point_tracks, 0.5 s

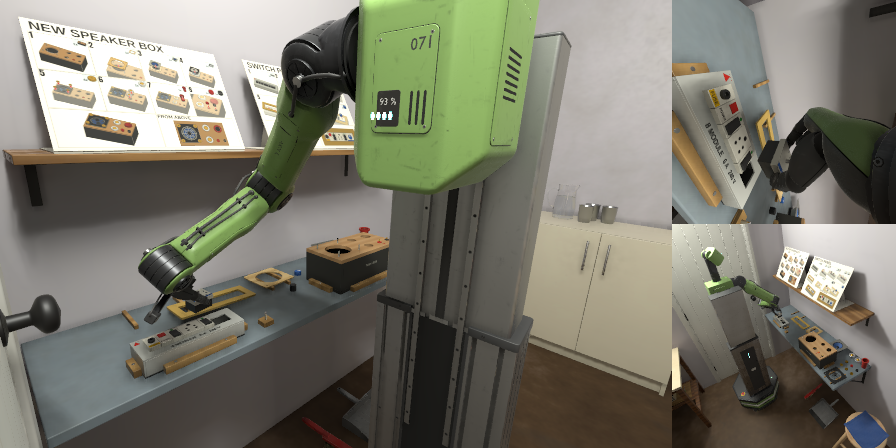R -327 171 809, 34 52 78, -83 -22 51, 25, tips 15 19 124, 15 73 125, 6 45 62, -10 43 56. Base. Camera 1271, 3 -97 -25
0: (158.0, 275.2, 0.715)
1: (202.0, 299.0, 0.798)
2: (190.2, 292.7, 0.820)
3: (0.015, 0.019, 0.124)
4: (0.015, 0.073, 0.125)
5: (0.006, 0.045, 0.062)
6: (-0.010, 0.043, 0.056)
base: (0.000, 0.000, 0.000)

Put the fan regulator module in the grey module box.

0: (158.4, 274.9, 0.717)
1: (200.3, 297.7, 0.803)
2: (192.4, 293.6, 0.818)
3: (0.017, 0.043, 0.119)
4: (0.018, 0.049, 0.119)
5: (0.006, 0.045, 0.063)
base: (0.000, 0.000, -0.067)
